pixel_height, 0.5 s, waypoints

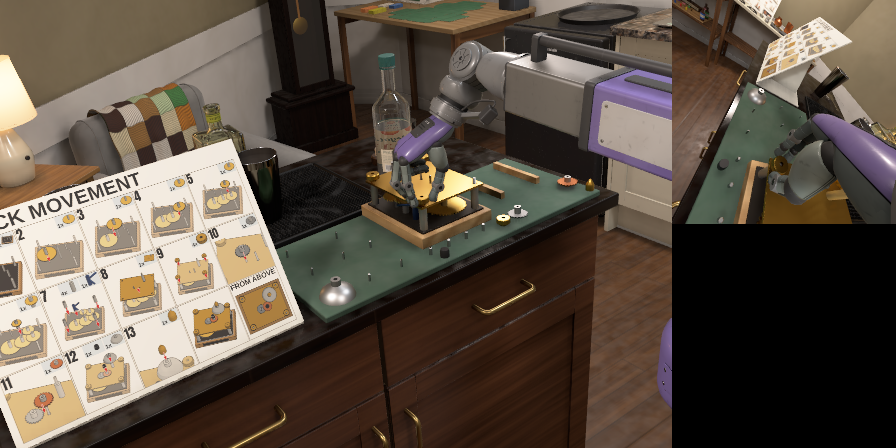R 86 498 1060, 1 100 1, -98 1 -20, 21, tips 15 28 122, 24 64 123, 6 64 123, -8 31 78, -18 32 70. Base. Camera 599, -5 45 89, 99 12 0

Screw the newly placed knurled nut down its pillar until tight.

R421195102500573501482t501517494i499492498m499493497r500498493l503499493 B500500500
